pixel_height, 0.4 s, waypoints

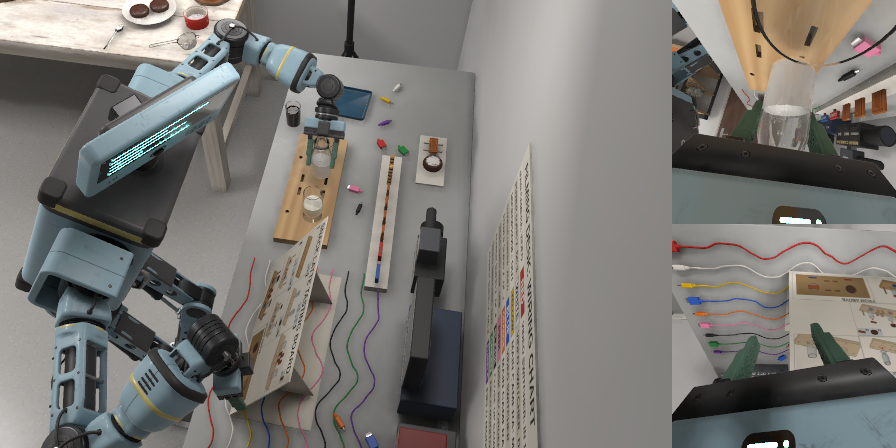R -163 1257 517, 13 99 0, -11 1 99, 72. L -10 1366 1219, -11 67 -73, 99 0 -15, 56. Base. Camera 1492, 2 80 59, 100 -2 0

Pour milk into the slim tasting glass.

R239385235 L336146165514500488491 B500500500
